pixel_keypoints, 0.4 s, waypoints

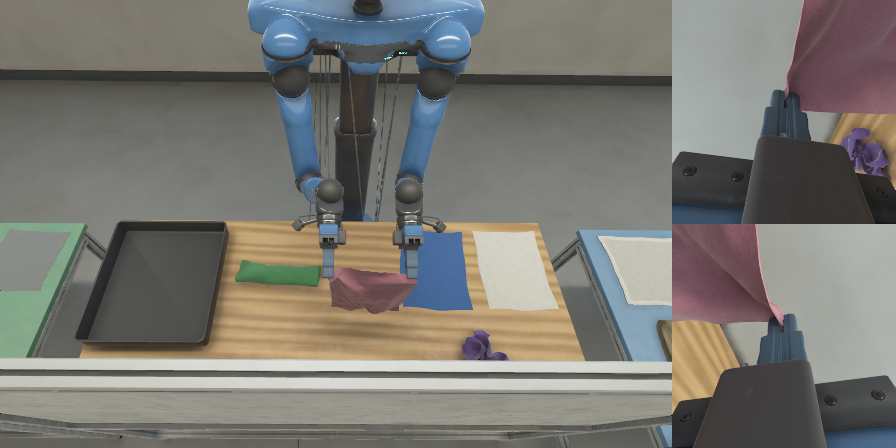R -21 129 956, -1 98 -22, 0 -22 -98, 2. L 198 132 956, -1 98 -22, -1 22 98, 2. Base. Camera 1278, 1 -54 -84

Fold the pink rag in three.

R491528485490598481490597489 L575530485575599482576599489 B500500500
